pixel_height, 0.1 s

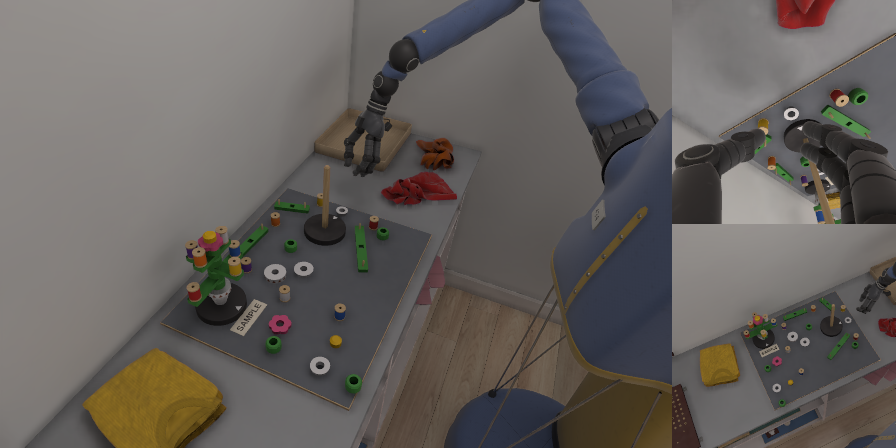R 94 828 1260, -29 92 -28, 50 -10 -86, 47, tips 0 -36 176, 15 34 178, -15 34 178. Base. Camera 987, 3 65 76, 100 -4 0

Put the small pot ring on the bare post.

R349174138496492504501t500500500i500501500m500501500
